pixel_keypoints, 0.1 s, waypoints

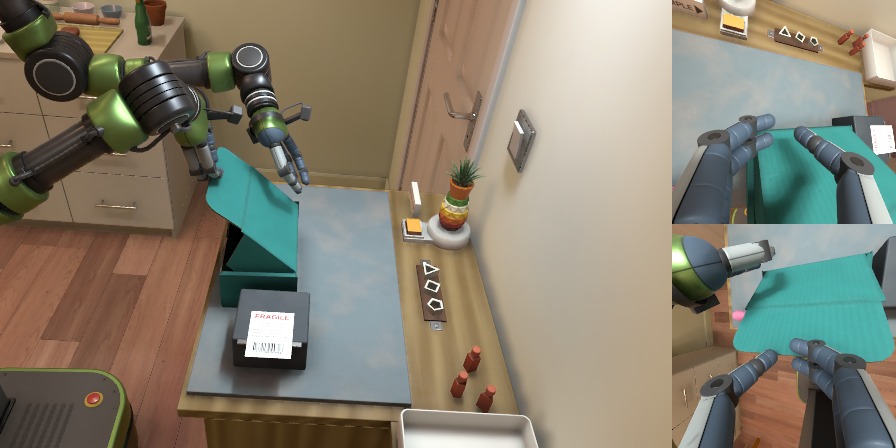R -214 -104 930, 11 53 84, 8 84 -54, 14, tips 0 -16 146, 12 15 146, -12 15 146. L -75 -80 1046, 42 86 31, -7 37 -93, 21, tips 0 20 145, 12 -18 146, -12 -18 146. Base. Camera 1624, 8 -77 -63

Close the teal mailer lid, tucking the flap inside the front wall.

R352337501376399499376419502t500500500i500500500m500500500 L456401457471497463473488460t500500500i500500500m500500500 B500500500
